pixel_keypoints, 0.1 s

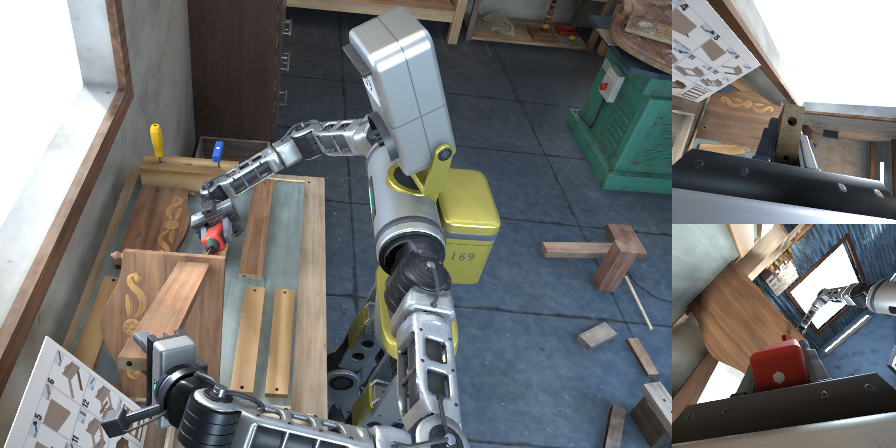R -274 41 1381, 20 56 -81, 91 -41 -6, 42. L -273 175 845, -61 -25 75, 9 -96 -25, 18. Base. Camera 1166, 11 -74 -67

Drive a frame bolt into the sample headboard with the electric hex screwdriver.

R379484496370533496391518496 L342740499308673502307693497 B500500500
